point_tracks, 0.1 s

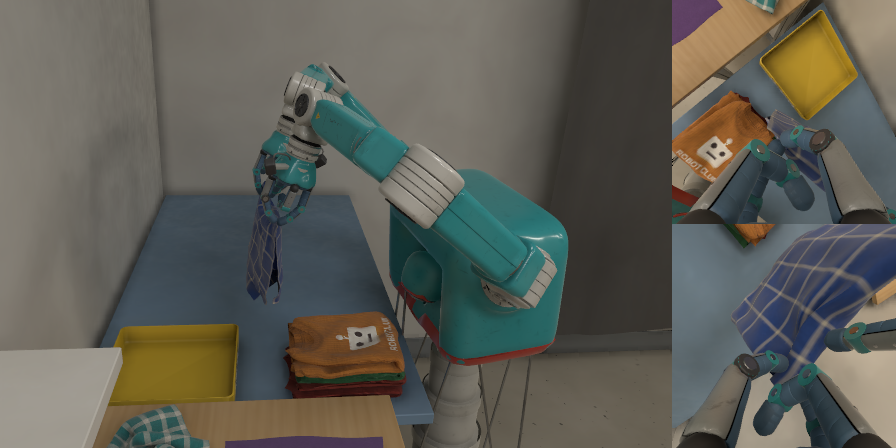R -142 -69 1234, -37 89 27, -89 -27 -37, 2, tips 0 -4 121, -17 0 79, 0 11 124, -98 0 106. L -110 -10 1103, -37 89 28, -90 -26 -36, 0, tips 0 5 121, -17 0 79, 0 -8 122, -98 0 106. Base. Camera 786, 4 -92 -38
0: (287.1, 136.1, 1.202)
1: (271.5, 191.2, 1.238)
2: (261.8, 188.2, 1.230)
3: (0.000, -0.004, 0.121)
4: (-0.017, 0.000, 0.079)
5: (0.000, 0.011, 0.124)
6: (-0.098, 0.000, 0.106)
10: (298.5, 158.4, 1.070)
11: (270.7, 216.4, 1.099)
12: (280.7, 219.2, 1.107)
13: (0.000, 0.005, 0.121)
14: (-0.017, 0.000, 0.079)
15: (0.000, -0.008, 0.122)
16: (-0.098, 0.000, 0.106)
base: (0.000, 0.000, 0.000)

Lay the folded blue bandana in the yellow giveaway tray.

0: (287.4, 135.8, 1.203)
1: (271.5, 190.7, 1.238)
2: (262.5, 188.0, 1.231)
3: (0.000, 0.001, 0.118)
4: (-0.017, 0.000, 0.080)
5: (0.000, 0.002, 0.120)
10: (298.9, 158.2, 1.071)
11: (271.1, 216.1, 1.100)
12: (281.1, 219.0, 1.107)
13: (0.000, 0.001, 0.118)
15: (0.000, 0.000, 0.118)
base: (0.002, 0.000, 0.000)
